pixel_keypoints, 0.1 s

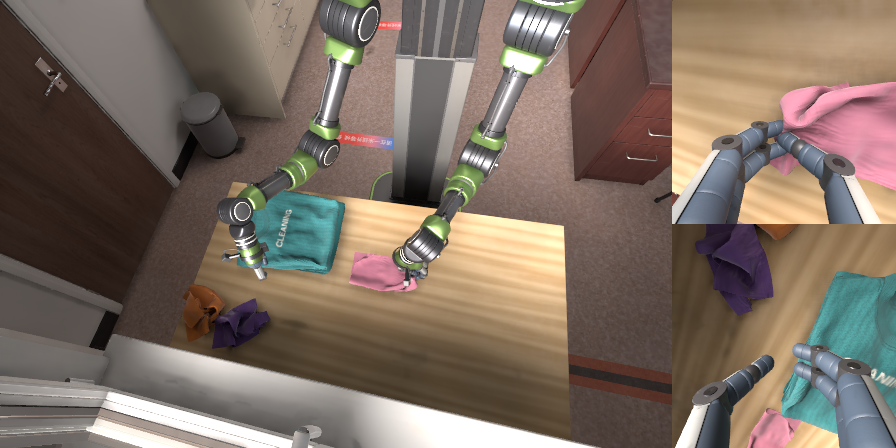R -225 135 1172, 10 50 86, -30 -81 51, 20, tips 0 -19 145, 12 18 147, -12 18 147. L 256 157 1230, 37 46 81, -90 -2 43, 0, tips 0 1 143, 12 -7 146, -12 -2 144. Base. Camera 2022, -11 -44 -89

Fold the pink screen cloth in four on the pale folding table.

R415538500427575498425554502t500500500i500500500m500501500 L571551501575572501581573501t500474482i500523487m500516491
